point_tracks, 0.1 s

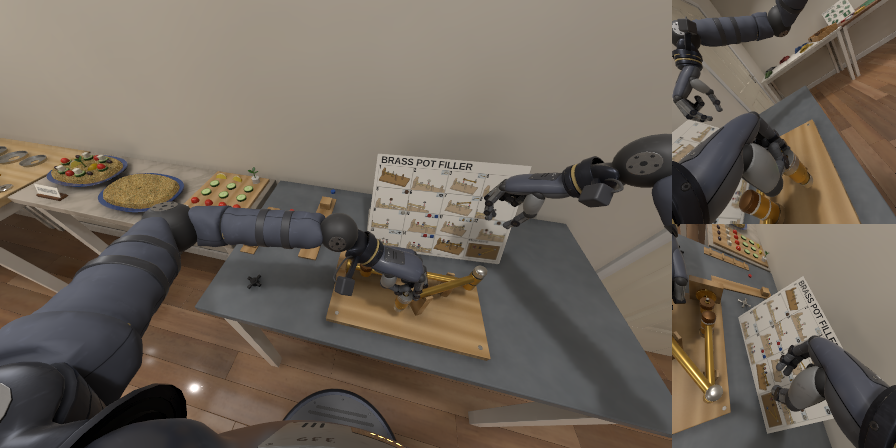R 375 -12 512, 0 68 73, -59 -59 55, 22, tips 15 29 124, 23 66 126, 7 65 125, -10 40 66, -22 39 60. L 161 156 489, 32 74 59, -93 13 33, 0, tips 21 -44 80, 16 -58 127, 6 -44 74, -10 -40 66, -22 -39 60. Base. Camera 610, 0 -68 -74
0: (533.3, 173.5, 0.424)
1: (508.4, 223.1, 0.500)
2: (490.3, 212.5, 0.523)
3: (0.015, 0.029, 0.124)
4: (0.023, 0.066, 0.126)
5: (0.007, 0.065, 0.125)
6: (-0.010, 0.040, 0.066)
7: (-0.022, 0.039, 0.060)
10: (401.1, 259.1, 0.418)
11: (404.1, 294.7, 0.493)
12: (413.6, 294.5, 0.486)
13: (0.021, -0.044, 0.080)
14: (0.016, -0.058, 0.127)
15: (0.006, -0.044, 0.074)
16: (-0.010, -0.040, 0.066)
17: (-0.022, -0.039, 0.060)
base: (0.000, 0.000, 0.000)

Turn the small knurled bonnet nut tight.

0: (533.7, 173.6, 0.423)
1: (508.7, 223.2, 0.500)
2: (490.5, 212.5, 0.523)
3: (0.015, 0.028, 0.124)
5: (0.007, 0.066, 0.125)
10: (394.3, 266.7, 0.408)
11: (398.2, 301.9, 0.483)
12: (407.8, 301.8, 0.476)
14: (0.017, -0.050, 0.125)
16: (-0.010, -0.041, 0.066)
